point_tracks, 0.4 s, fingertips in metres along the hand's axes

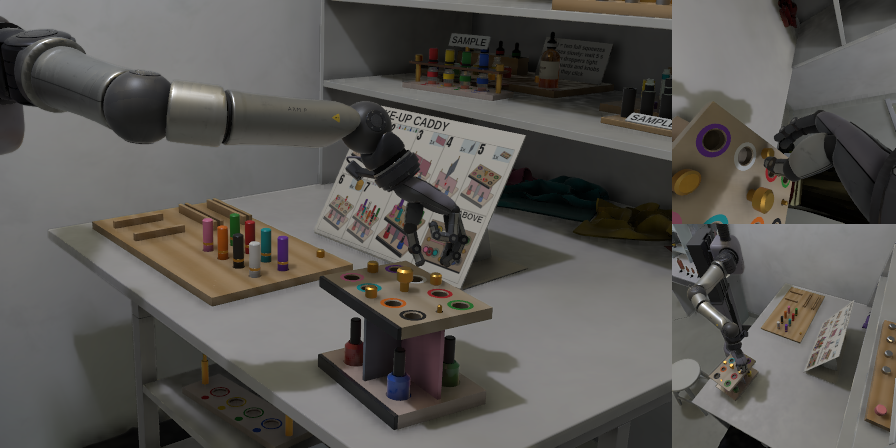R 133 46 1189, 0 100 1, 98 0 18, 23, tips 13 22 104, 20 57 105, 5 57 105, -9 34 55. Base. Camera 1327, 2 -96 -30
0: (431.8, 169.4, 1.188)
1: (416.7, 257.0, 1.185)
2: (446.9, 256.7, 1.193)
3 thumb: (0.013, 0.022, 0.104)
4 index: (0.020, 0.057, 0.105)
5 middle: (0.005, 0.057, 0.105)
6 ring: (-0.009, 0.034, 0.055)
base: (0.000, 0.000, 0.000)

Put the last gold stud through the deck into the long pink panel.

0: (402.3, 149.1, 1.268)
1: (388.1, 231.2, 1.272)
2: (416.5, 230.5, 1.282)
3 thumb: (0.013, 0.021, 0.104)
4 index: (0.019, 0.058, 0.105)
5 middle: (0.005, 0.058, 0.105)
